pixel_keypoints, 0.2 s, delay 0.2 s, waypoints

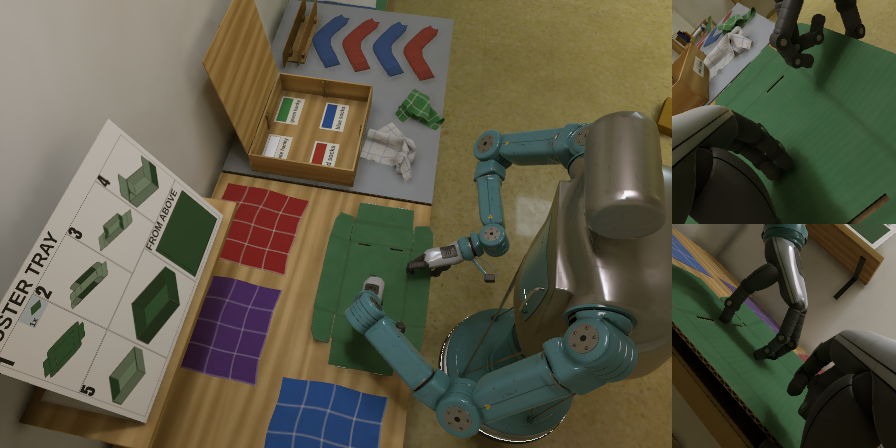R 223 137 1363, -47 51 72, -88 -15 -46, 27, tips 16 18 107, 17 75 107, 6 44 75. L 98 208 1321, 1 50 86, -18 85 -49, 58, tips 16 -10 124, 22 -82 125, 4 -83 125. Base. Camera 1256, 0 -52 -85

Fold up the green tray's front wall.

R608543498586575497574572500t501503498i500499500m500500500 L539590506534636506538600504t498498500i498498501m499500501 B501500500
